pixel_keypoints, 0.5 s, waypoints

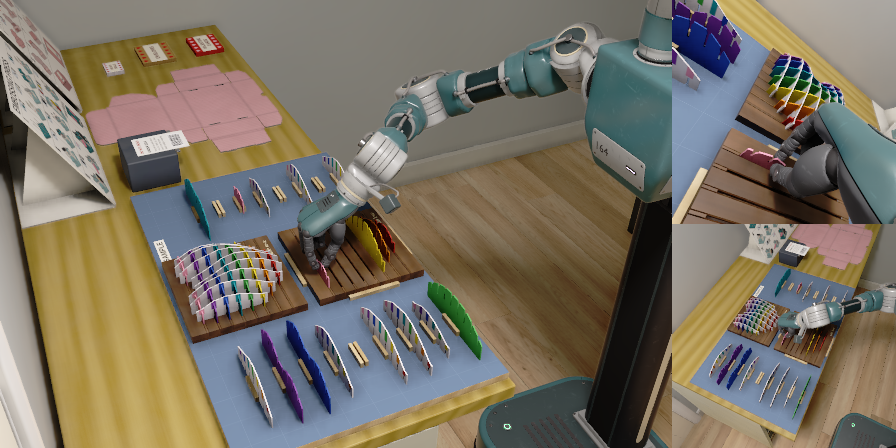R -30 69 1414, -6 82 57, -95 13 -29, 0, tips 15 37 124, 16 54 126, 7 45 63, -10 43 56, -22 41 51. Camera 947, -1 -81 -59

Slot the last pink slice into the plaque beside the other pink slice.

R486473500489553500476557499t500495500i499506500m500497508r500498505l500498505
